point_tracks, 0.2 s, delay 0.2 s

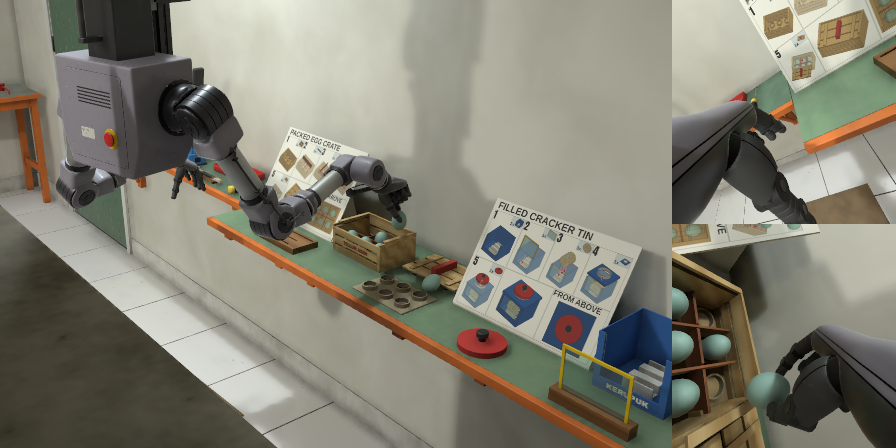R 185 -29 2255, 45 82 35, 22 -49 85, 18, tips 14 23 124, 22 69 125, 5 45 63, -12 43 56, -28 40 51. L -486 -108 2559, -1 93 37, -63 28 -73, 96, tips 15 12 123, 26 -105 124, 5 -106 125, -16 -106 122, -40 -102 103. Base. Camera 956, 0 -93 -37
0: (381.0, 178.1, 2.213)
1: (397.8, 216.2, 2.239)
2: (399.9, 209.9, 2.272)
3: (0.014, 0.023, 0.124)
4: (0.022, 0.069, 0.125)
5: (0.005, 0.045, 0.063)
6: (-0.012, 0.043, 0.056)
7: (-0.028, 0.040, 0.051)
10: (184.6, 154.9, 2.514)
11: (173.2, 194.7, 2.517)
12: (200.3, 185.7, 2.601)
13: (0.015, 0.012, 0.123)
14: (0.026, -0.105, 0.124)
15: (0.005, -0.106, 0.125)
16: (-0.016, -0.106, 0.122)
17: (-0.040, -0.102, 0.103)
base: (0.000, 0.000, 0.000)

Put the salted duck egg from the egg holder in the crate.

0: (374.0, 178.2, 2.237)
1: (395.5, 212.6, 2.265)
2: (396.4, 208.8, 2.285)
3: (0.016, 0.036, 0.121)
4: (0.021, 0.056, 0.122)
7: (-0.027, 0.040, 0.051)
10: (184.7, 155.1, 2.514)
11: (173.4, 194.9, 2.516)
12: (200.4, 185.9, 2.600)
